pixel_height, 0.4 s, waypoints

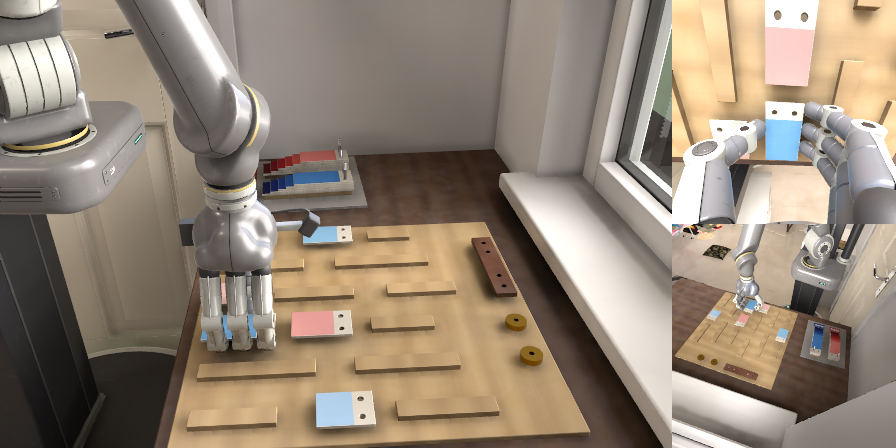R -131 516 646, 0 100 -1, 5 -1 -100, 47, tips 0 -37 176, 30 34 178, 0 34 178, -30 34 178. Camera 548, -1 50 87, 100 2 0

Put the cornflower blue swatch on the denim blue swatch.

R245283080500500500484t500505499i500498499m500497500r500498499
